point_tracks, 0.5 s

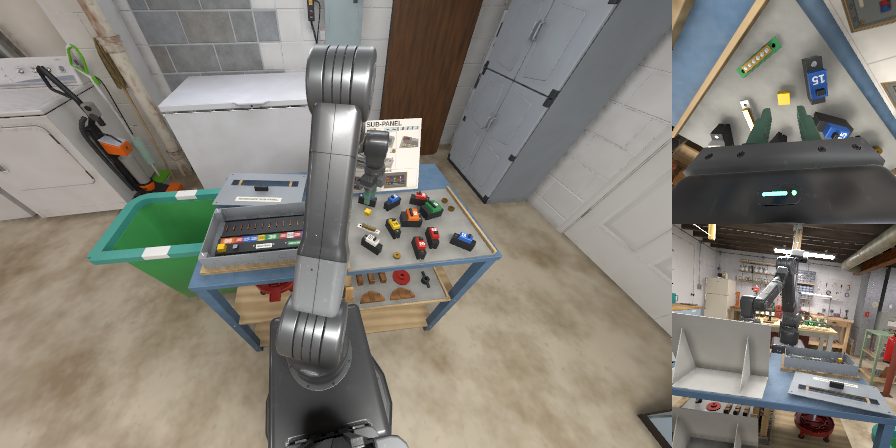R 130 -100 866, 0 68 73, 54 -62 57, 36. Camera 667, 0 -67 -74
0: (372.4, 170.8, 0.778)
1: (365.3, 201.3, 0.850)
2: (372.0, 193.2, 0.882)

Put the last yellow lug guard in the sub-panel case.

0: (370.6, 184.0, 0.819)
1: (363.8, 212.0, 0.891)
2: (370.4, 203.9, 0.923)
